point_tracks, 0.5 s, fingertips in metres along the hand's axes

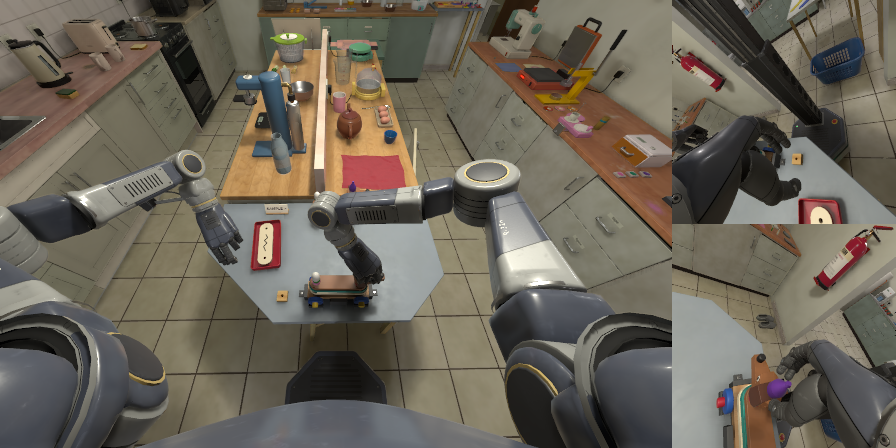R 77 135 638, 0 58 82, 80 49 -35, 35, tips 15 22 125, 24 72 125, 6 71 125, -10 40 66, -22 39 59. L -302 76 622, 1 58 81, -52 -70 50, 45, tips 15 -17 124, 24 -77 126, 6 -77 125, -10 -40 66, -21 -39 59. Base. Head 0 54. Camera 793, 0 -58 -82
0: (367.1, 250.1, 0.540)
1: (354.1, 264.9, 0.647)
2: (370.4, 275.9, 0.628)
3 thumb: (0.015, 0.022, 0.125)
4 index: (0.024, 0.072, 0.125)
5 middle: (0.006, 0.071, 0.125)
6 ring: (-0.010, 0.040, 0.066)
7 little: (-0.022, 0.039, 0.059)
10: (205.6, 225.6, 0.524)
11: (223.0, 241.7, 0.638)
12: (229.4, 259.4, 0.606)
13 thumb: (0.015, -0.017, 0.124)
14 index: (0.024, -0.077, 0.126)
15 middle: (0.006, -0.077, 0.125)
16 ring: (-0.010, -0.040, 0.066)
17 little: (-0.021, -0.039, 0.059)
base: (0.000, 0.000, 0.000)
head: (-0.001, 0.951)

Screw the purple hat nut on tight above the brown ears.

0: (367.0, 250.5, 0.543)
1: (355.5, 266.2, 0.649)
2: (368.7, 275.1, 0.633)
3 thumb: (0.015, 0.028, 0.125)
4 index: (0.024, 0.068, 0.125)
5 middle: (0.006, 0.066, 0.125)
7 little: (-0.021, 0.039, 0.059)
10: (206.0, 225.4, 0.525)
11: (223.3, 241.5, 0.638)
12: (229.7, 259.2, 0.606)
16 ring: (-0.010, -0.040, 0.065)
head: (-0.002, 0.949)
